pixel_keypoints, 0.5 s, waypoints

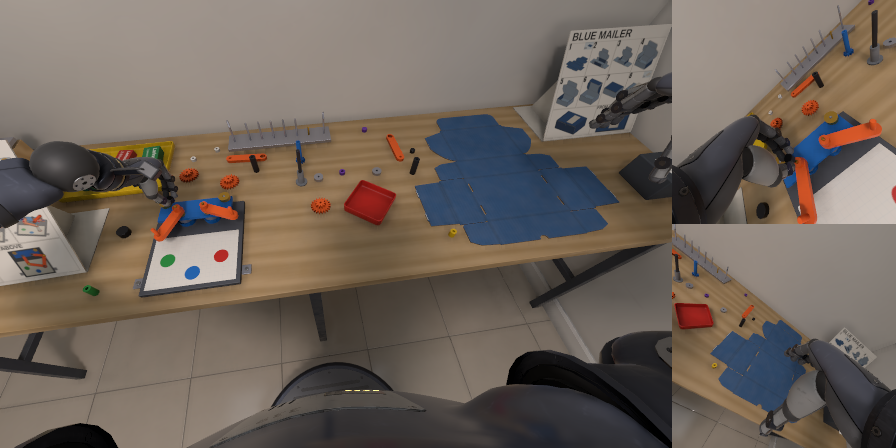R 429 -116 401, 0 56 83, -14 -82 55, 96, tips 15 -12 123, 21 106 124, 4 106 125, -13 107 122, -28 104 102. L -384 -61 621, -1 56 83, 1 83 -56, 7, tips 15 -34 125, 24 -58 126, 6 -54 125, -10 -43 55, -22 -42 51. Base. Camera 1396, 0 -56 -83

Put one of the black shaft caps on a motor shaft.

R873252500t500500500 L306408528334470526337460520t499486495i498508497m499507497r500500500l500500500 B500500500
